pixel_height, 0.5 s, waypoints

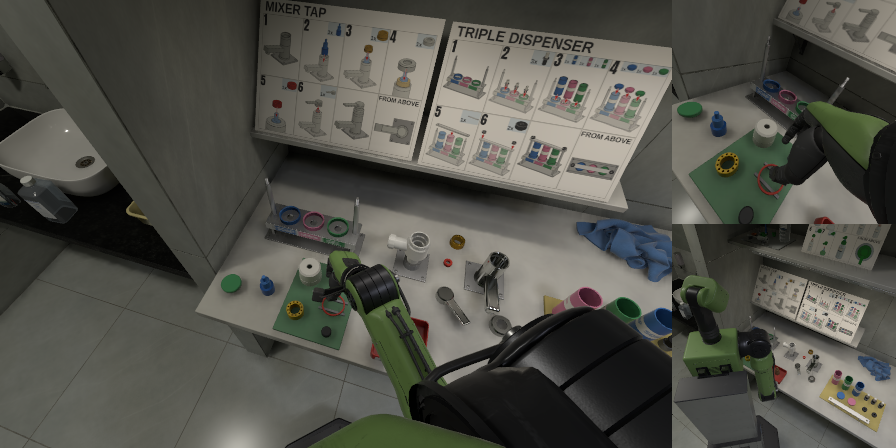R -13 664 330, -26 97 -1, -5 0 100, 26, tips 16 18 124, 15 75 126, 7 43 74, -10 40 66. Base. Head -25 53. Camera 787, 0 80 60, 100 0 0

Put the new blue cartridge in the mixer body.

R329284123500500500499t500500500i500499500m500500500r500500500 B500500613
